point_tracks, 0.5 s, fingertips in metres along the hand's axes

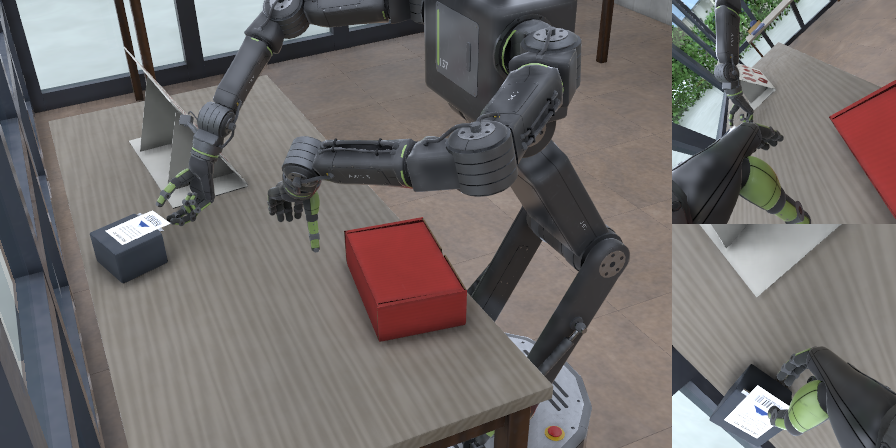R -364 -30 1755, -68 67 -29, 33 64 69, 37, tips 15 21 124, 23 73 125, 6 73 125, -10 40 66, -22 39 60. L -58 10 1490, 6 84 54, 35 49 -80, 96, tips 15 12 123, 21 -106 124, 4 -106 125, -12 -107 122, -28 -104 102. Base. Camera 975, -7 -84 -54
0: (207.5, 172.9, 1.790)
1: (160.7, 200.4, 1.735)
2: (173.3, 217.6, 1.775)
3 thumb: (0.015, 0.021, 0.124)
4 index: (0.023, 0.073, 0.125)
5 middle: (0.006, 0.073, 0.125)
6 ring: (-0.010, 0.040, 0.066)
7 little: (-0.022, 0.039, 0.060)
10: (298.0, 171.1, 1.425)
11: (314.0, 244.3, 1.443)
12: (293.8, 213.2, 1.536)
13 thumb: (0.015, 0.012, 0.123)
14 index: (0.021, -0.106, 0.124)
15 middle: (0.004, -0.106, 0.125)
16 ring: (-0.012, -0.107, 0.122)
17 little: (-0.028, -0.104, 0.102)
base: (0.000, 0.000, 0.000)

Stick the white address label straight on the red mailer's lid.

0: (199.7, 177.6, 1.779)
1: (154.0, 207.5, 1.730)
2: (163.6, 220.5, 1.760)
3 thumb: (0.015, 0.028, 0.124)
4 index: (0.023, 0.065, 0.125)
5 middle: (0.006, 0.065, 0.125)
7 little: (-0.021, 0.039, 0.060)
10: (298.3, 171.1, 1.425)
11: (314.2, 244.3, 1.443)
12: (294.0, 213.2, 1.536)
13 thumb: (0.015, 0.013, 0.123)
17 little: (-0.028, -0.104, 0.103)
